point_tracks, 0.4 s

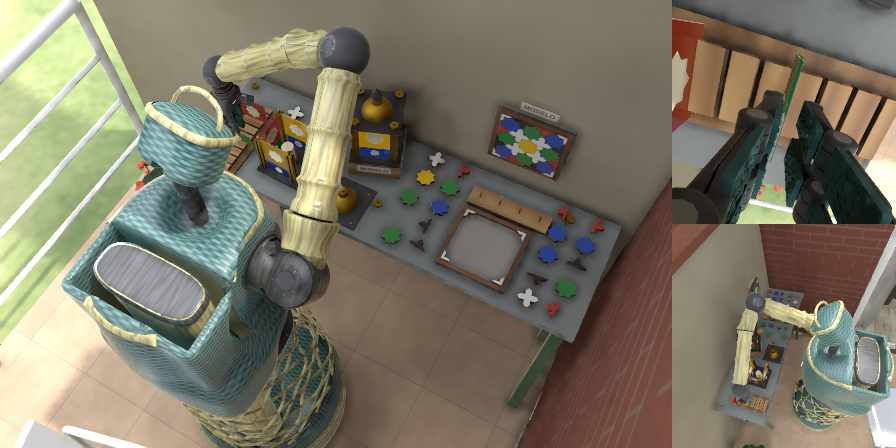R -311 -306 2021, 6 50 87, -50 77 -40, 14. Base. Camera 1678, -6 -49 -87
0: (225.2, 96.9, 1.917)
1: (236.4, 118.9, 2.028)
2: (230.2, 126.8, 2.014)
base: (0.000, 0.000, 0.000)

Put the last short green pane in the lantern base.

0: (225.6, 97.9, 1.919)
1: (236.7, 119.7, 2.030)
2: (230.5, 127.6, 2.016)
